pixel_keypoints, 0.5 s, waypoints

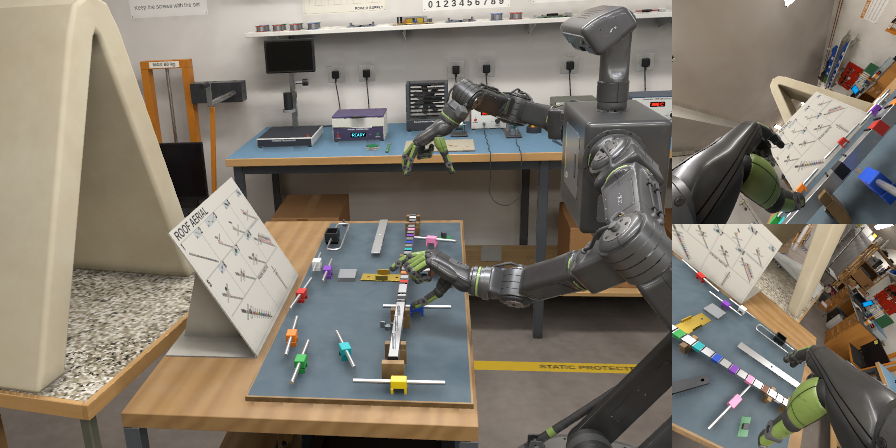R 249 -143 1892, 7 95 31, -99 2 16, 96, tips 15 -12 123, 23 106 124, 6 106 125, -10 40 66, -21 39 60. L 142 123 1434, -80 48 35, 49 87 -7, 49, tips 15 -2 124, 15 -89 125, 6 -44 74, -10 -40 66, -22 -39 60. Base. Camera 683, -5 -95 -31

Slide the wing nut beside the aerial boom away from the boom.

R590353500613418500570420500t500500500i499500500m500500500r499500500l500500500 L591517532566597508551583501t500479500i500523500m500500500r500500500l500500499 B500500500
